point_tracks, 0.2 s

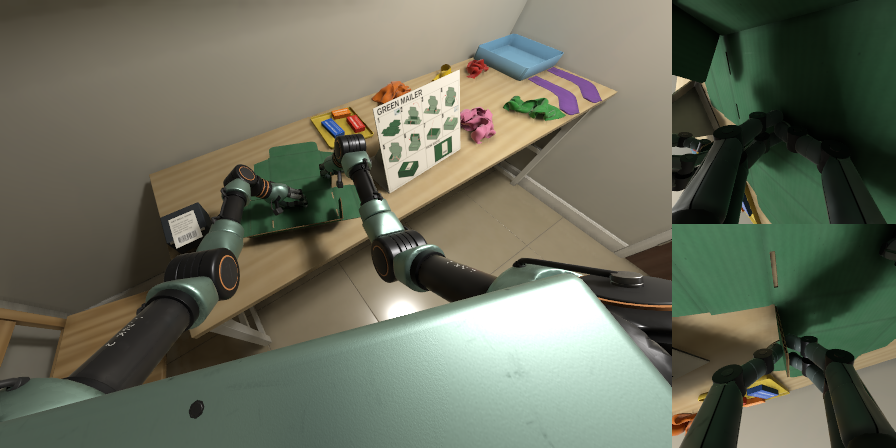R -21 -189 838, -25 6 97, -96 9 -25, 1, tips 0 -9 147, 12 8 147, -12 10 147. L -126 -75 822, 63 21 75, -74 44 50, 0, tips 0 -2 141, 12 -9 148, -12 -5 147. Base. Camera 671, 0 -53 -85
0: (337.9, 161.1, 0.722)
1: (332.2, 171.7, 0.841)
2: (326.7, 171.9, 0.835)
3: (0.000, -0.009, 0.147)
4: (0.012, 0.008, 0.147)
5: (-0.012, 0.010, 0.147)
10: (272.8, 192.2, 0.732)
11: (298.5, 203.7, 0.827)
12: (302.2, 201.1, 0.817)
13: (0.000, -0.002, 0.141)
14: (0.012, -0.009, 0.148)
15: (-0.012, -0.005, 0.147)
base: (0.000, 0.000, 0.000)

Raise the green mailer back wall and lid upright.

0: (337.8, 161.1, 0.726)
1: (332.0, 171.8, 0.844)
2: (326.8, 172.0, 0.839)
3: (0.000, 0.008, 0.139)
4: (0.012, 0.000, 0.143)
5: (-0.012, 0.000, 0.142)
10: (274.7, 196.0, 0.746)
11: (299.1, 207.3, 0.843)
12: (302.9, 204.7, 0.833)
13: (0.000, 0.002, 0.143)
14: (0.012, 0.002, 0.144)
15: (-0.012, 0.002, 0.144)
